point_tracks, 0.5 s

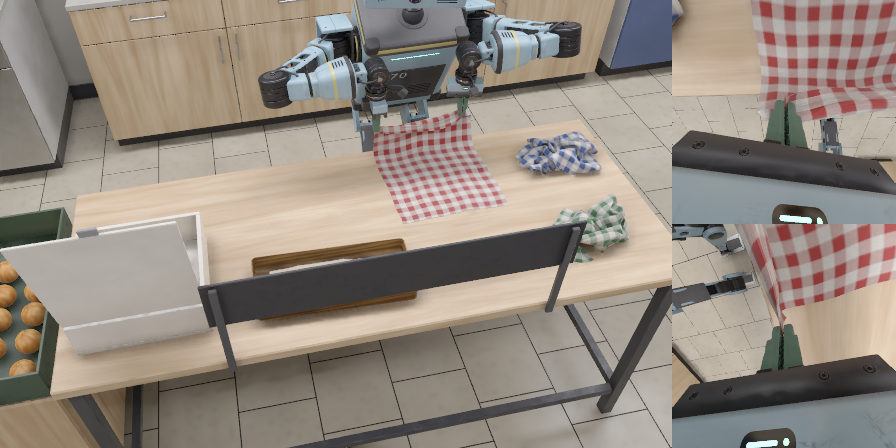R 131 -317 2071, 4 69 72, 18 70 -69, 3. L 416 -373 2100, 4 69 72, -100 -2 8, 2. Base. Camera 1386, -3 -70 -71
0: (375.3, 95.3, 1.985)
1: (374.3, 124.0, 2.079)
2: (375.9, 128.1, 2.063)
10: (464.4, 79.5, 2.014)
11: (457.2, 110.5, 2.101)
12: (464.0, 110.6, 2.099)
base: (0.000, 0.000, 0.000)

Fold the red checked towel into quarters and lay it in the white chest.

0: (373.4, 102.7, 2.032)
1: (371.3, 125.9, 2.138)
2: (373.0, 131.4, 2.123)
10: (459.8, 87.0, 2.068)
11: (451.4, 113.2, 2.166)
12: (457.3, 113.5, 2.165)
